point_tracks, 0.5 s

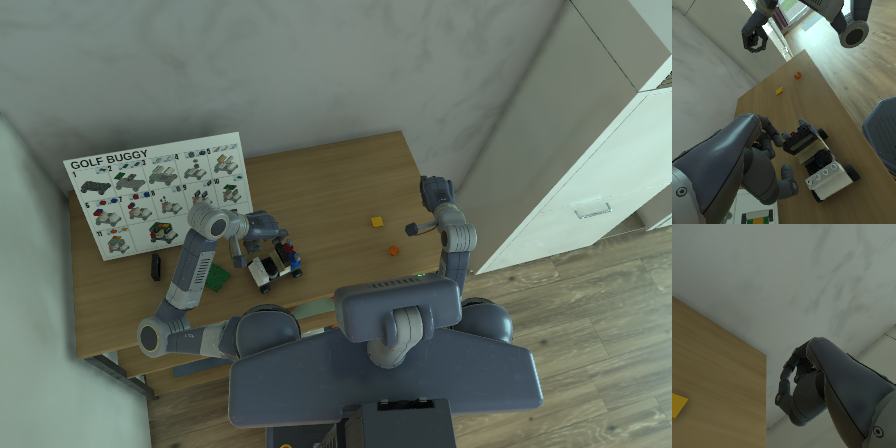R 241 -87 1340, -10 -4 99, -10 -99 -5, 0, tips 17 40 105, 20 51 107, 7 44 67, -10 42 60, -22 40 55. L -178 57 1243, -7 46 89, -89 37 -26, 16, tips 17 -26 106, 18 -69 107, 6 -44 74, -10 -40 64, -21 -39 57. Base. Camera 1268, 9 -47 -88
0: (435.5, 190.4, 1.221)
1: (422.3, 195.3, 1.340)
2: (421.7, 188.1, 1.339)
3: (0.017, 0.040, 0.105)
4: (0.020, 0.051, 0.107)
5: (0.007, 0.044, 0.067)
6: (-0.010, 0.042, 0.060)
7: (-0.022, 0.040, 0.055)
10: (262.3, 224.0, 1.136)
11: (258.9, 247.9, 1.238)
12: (271.9, 242.6, 1.248)
13: (0.017, -0.026, 0.106)
14: (0.018, -0.069, 0.107)
15: (0.006, -0.044, 0.074)
16: (-0.010, -0.040, 0.064)
17: (-0.021, -0.039, 0.057)
base: (0.000, 0.000, 0.000)

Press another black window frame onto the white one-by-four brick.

0: (435.3, 190.5, 1.220)
1: (422.2, 195.3, 1.340)
2: (421.5, 188.1, 1.339)
3: (0.018, 0.041, 0.105)
4: (0.020, 0.050, 0.107)
7: (-0.021, 0.040, 0.054)
10: (204.7, 221.7, 1.118)
11: (205.3, 245.7, 1.220)
12: (219.4, 242.2, 1.228)
13: (0.017, -0.025, 0.106)
15: (0.006, -0.043, 0.074)
16: (-0.010, -0.040, 0.066)
17: (-0.021, -0.039, 0.059)
